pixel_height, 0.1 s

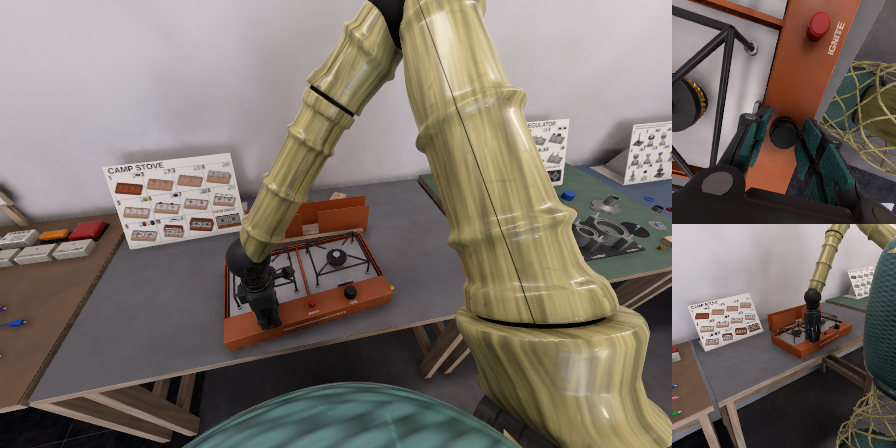R -175 612 318, 0 100 0, 30 0 -95, 42. Base. Head -18 43. Camera 694, 0 68 74, 100 0 0

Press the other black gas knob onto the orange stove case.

R269312082500500500502 B500500500
